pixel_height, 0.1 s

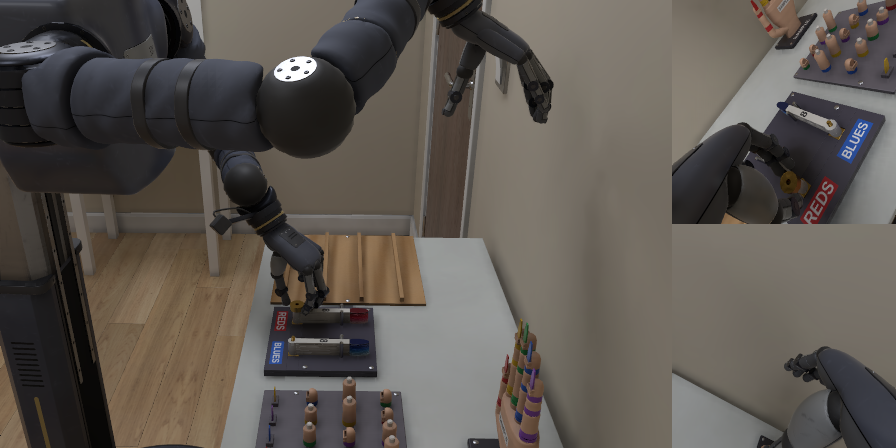R 214 274 890, 0 100 0, 100 0 -6, 96, tips 15 -12 123, 21 106 124, 4 106 125, -13 107 122, -28 104 102. L -64 652 991, 0 100 0, -89 0 46, 28, tips 15 -26 124, 24 -68 126, 6 -68 125, -10 -40 66, -22 -39 59. Camera 699, 0 45 89, 100 0 0

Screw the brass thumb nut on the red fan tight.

R492108425500500500500 L296301047500500500496t500497500i500505500m500504500r500500499l500500500
